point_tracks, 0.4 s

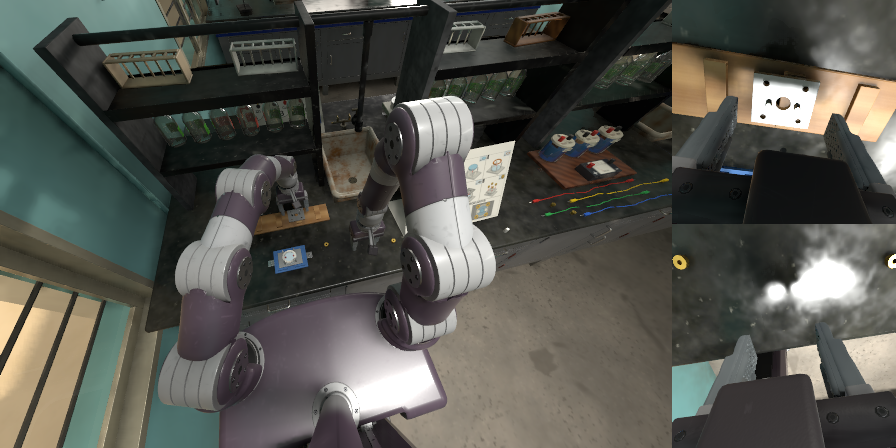R 91 65 745, 0 53 85, 97 -21 13, 58. L -163 -58 887, 0 54 84, 98 -18 12, 84. Base. Camera 778, 0 -54 -84
0: (366.6, 223.4, 0.644)
1: (351.2, 245.1, 0.740)
2: (373.5, 240.0, 0.750)
10: (288.7, 187.8, 0.787)
11: (306.8, 206.0, 0.894)
12: (280.7, 210.5, 0.881)
base: (0.000, 0.000, 0.000)

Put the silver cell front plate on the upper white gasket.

10: (289.6, 193.3, 0.811)
11: (307.3, 209.9, 0.918)
12: (282.0, 215.2, 0.905)
